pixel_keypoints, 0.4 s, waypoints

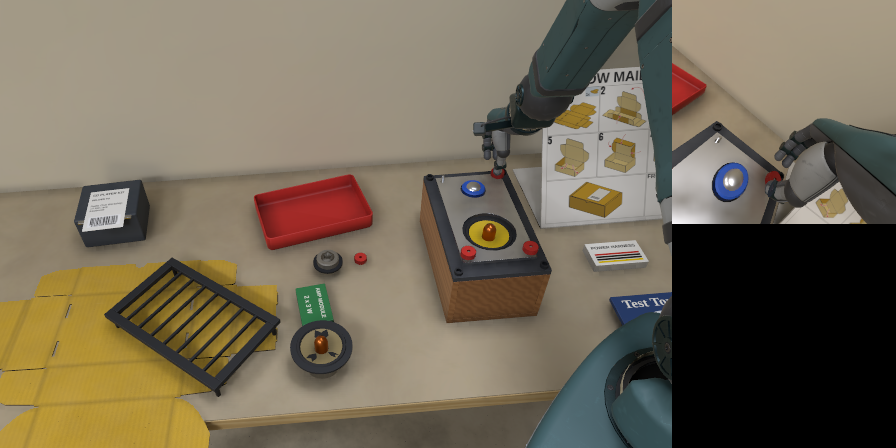R 290 -116 1072, 3 72 69, -2 -69 72, 29, tips 15 25 124, 24 68 125, 7 69 125. Base. Camera 839, -3 -72 -69

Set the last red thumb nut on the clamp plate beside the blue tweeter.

R583330466585431466573403471t500496500i500504500m500504500 B500500500
